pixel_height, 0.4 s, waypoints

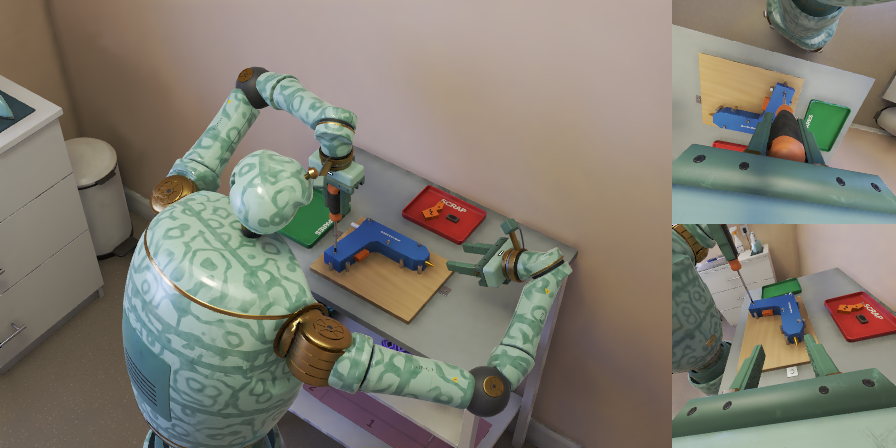R 260 1391 1311, -73 41 54, 60 1 80, 56. L -4 1316 1395, 0 100 0, -81 0 59, 31. Base. Camera 1514, 0 70 71, 100 0 0

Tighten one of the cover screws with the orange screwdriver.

R460256123 L337206194500610500469 B500500500
